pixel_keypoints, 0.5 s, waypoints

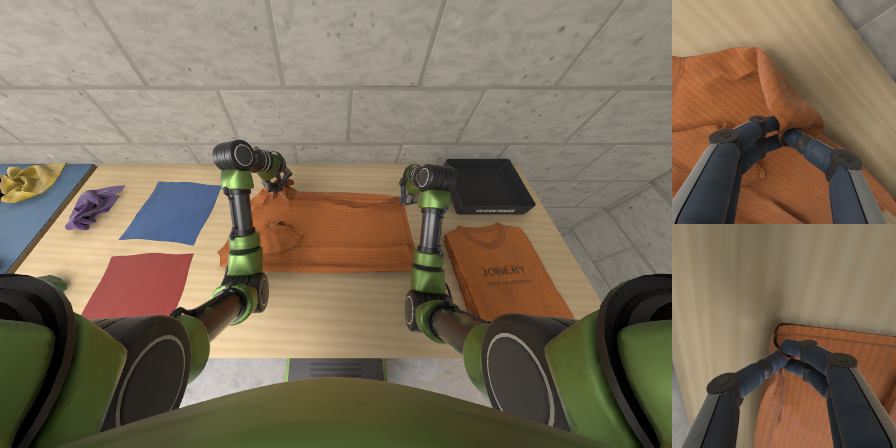R 251 -98 825, 0 38 93, 21 91 -37, 0, tips 0 -5 141, 12 6 144, -12 7 144. L -193 -135 775, 0 31 95, 81 -56 19, 0, tips 0 5 141, 12 -7 144, -12 -6 144. Base. Head 0 58. Camera 721, 0 -53 -85

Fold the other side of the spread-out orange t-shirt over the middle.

R578451485567469490568476491t500515492i500487494m500487494 L433447489445465493440471493t500486492i500513494m500513494 B500500500
